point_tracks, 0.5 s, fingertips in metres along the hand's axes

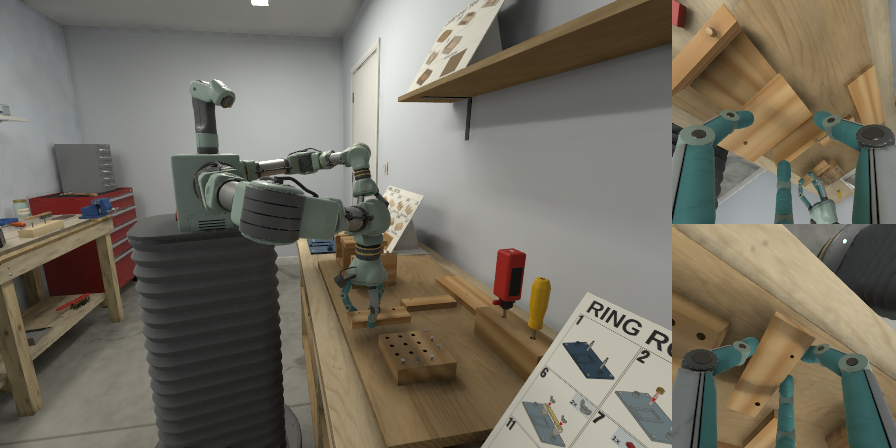R 71 217 793, -1 96 28, -25 -27 93, 47, tips 0 -40 147, 21 17 145, -23 17 145. L 124 -13 1168, 17 98 -1, 98 -17 1, 77, tips 0 46 146, 40 -23 147, -40 -23 147. Base. Camera 462, -1 -97 -22
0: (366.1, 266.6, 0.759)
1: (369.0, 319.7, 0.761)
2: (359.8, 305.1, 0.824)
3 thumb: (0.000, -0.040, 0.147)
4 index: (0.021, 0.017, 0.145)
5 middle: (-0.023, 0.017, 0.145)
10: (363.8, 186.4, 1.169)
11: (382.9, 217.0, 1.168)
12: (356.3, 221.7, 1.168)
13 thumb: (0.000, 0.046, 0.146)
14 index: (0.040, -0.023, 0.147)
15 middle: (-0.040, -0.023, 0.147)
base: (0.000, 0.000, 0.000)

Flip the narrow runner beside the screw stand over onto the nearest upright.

0: (369.2, 241.0, 0.787)
1: (360.0, 276.1, 0.860)
2: (355.2, 259.6, 0.892)
3 thumb: (0.000, -0.027, 0.144)
4 index: (0.022, 0.005, 0.143)
5 middle: (-0.025, 0.007, 0.144)
10: (350.2, 178.5, 1.223)
11: (371.1, 196.4, 1.143)
12: (351.4, 211.5, 1.190)
14 index: (0.040, -0.024, 0.147)
